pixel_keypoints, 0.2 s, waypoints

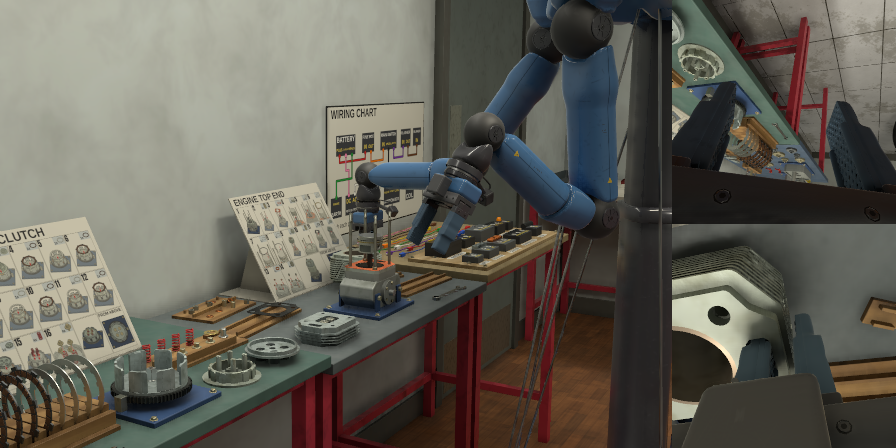R 90 85 2427, 0 99 17, 52 -14 84, 18. L 165 31 1537, -47 88 -7, 49 19 -85, 68. Base. Camera 1349, 0 -99 -17

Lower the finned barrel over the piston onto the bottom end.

R531481500528545502533541499 L620437500 B500500500
